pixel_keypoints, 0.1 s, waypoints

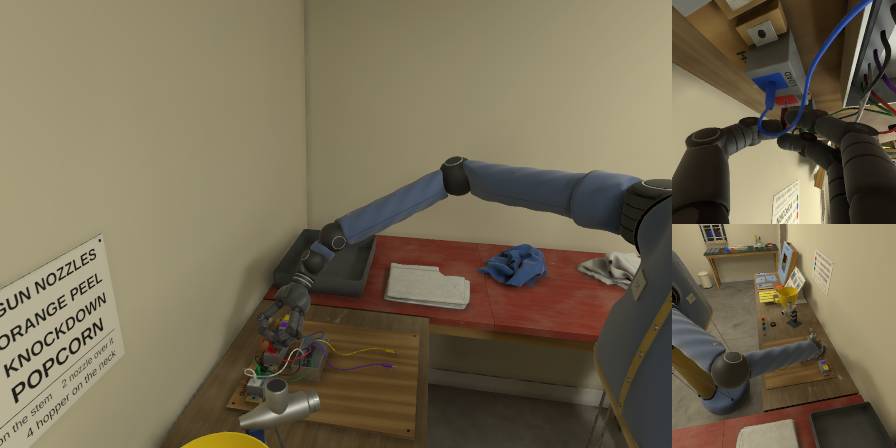R -184 330 1280, -44 83 -35, 82 21 -54, 0, tips 0 -14 159, 15 10 160, -15 3 158. Base. Camera 842, 1 -93 -36

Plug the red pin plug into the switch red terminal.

R455617503432671507439676503t500505497i500496498m500499500 B500500500
